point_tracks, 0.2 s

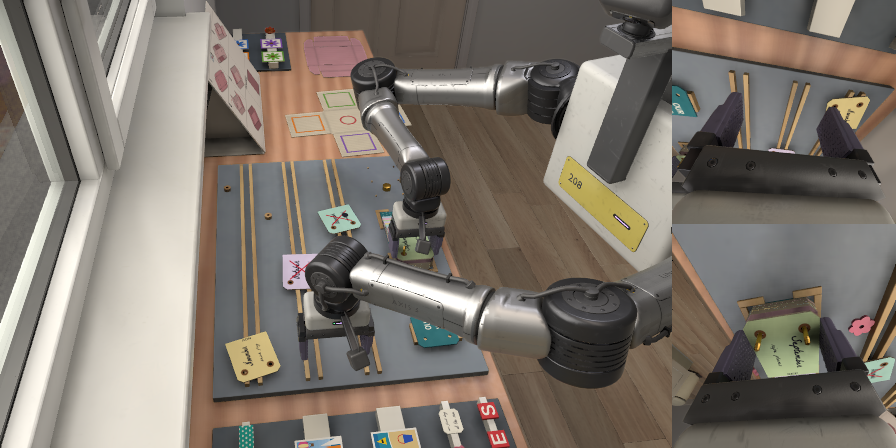R 159 46 1216, -3 75 66, -99 7 -13, 75. L -3 193 956, -4 74 67, -99 6 -12, 88. Base. Camera 894, 3 -75 -66
0: (420.4, 200.0, 1.136)
1: (435.5, 243.5, 1.222)
2: (390.1, 247.0, 1.210)
10: (336.2, 293.1, 0.876)
11: (299.9, 345.5, 0.950)
12: (366.5, 340.0, 0.962)
base: (0.000, 0.000, 0.000)

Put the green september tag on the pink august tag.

0: (420.1, 202.0, 1.140)
1: (433.7, 245.4, 1.225)
2: (391.4, 248.7, 1.214)
10: (336.2, 293.2, 0.876)
11: (299.9, 345.4, 0.950)
12: (366.5, 340.1, 0.962)
